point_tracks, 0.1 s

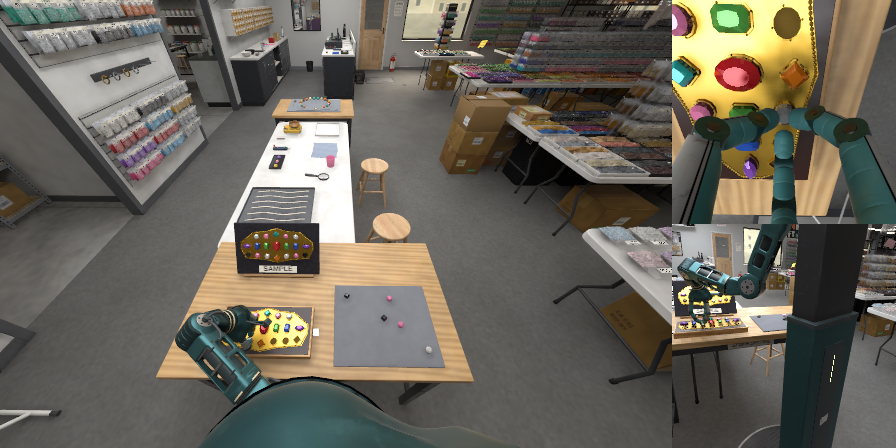R -288 368 725, 0 71 71, -49 62 -62, 11, tips 0 -14 152, 12 7 153, -13 7 153. Base. Head -19 45. Camera 833, 0 -71 -71
0: (234.3, 322.2, 0.640)
1: (249.6, 332.3, 0.734)
2: (242.4, 341.4, 0.715)
3: (0.000, -0.014, 0.152)
4: (0.012, 0.007, 0.153)
5: (-0.013, 0.007, 0.153)
base: (0.000, 0.000, 0.000)
head: (-0.339, 0.786)

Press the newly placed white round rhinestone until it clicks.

0: (234.4, 322.4, 0.640)
1: (248.7, 333.7, 0.732)
2: (243.6, 340.2, 0.718)
3: (0.000, -0.010, 0.153)
4: (0.007, 0.004, 0.153)
5: (-0.009, 0.004, 0.153)
